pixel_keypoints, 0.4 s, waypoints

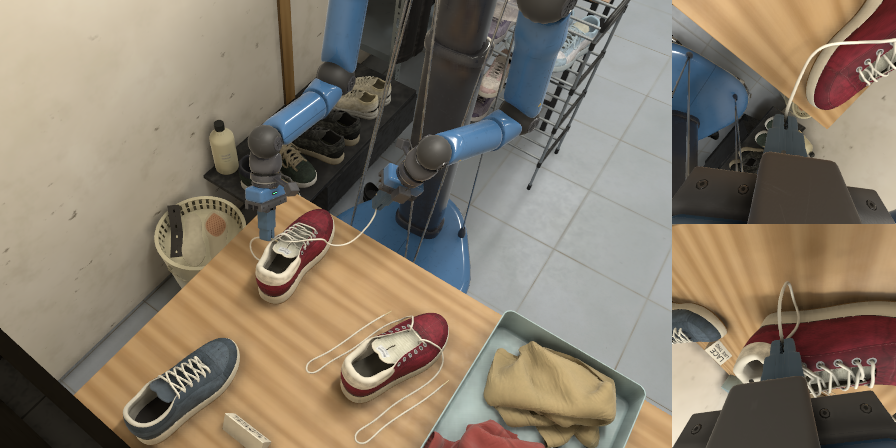R -164 25 1382, -2 94 35, 53 -28 80, 3. L 104 -52 1424, -48 46 75, -88 -29 -38, 3. Base. Camera 2039, 2 -59 -81

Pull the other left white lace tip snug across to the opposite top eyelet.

R429443500426518496435511505 L569429500538466501544468499 B500500500
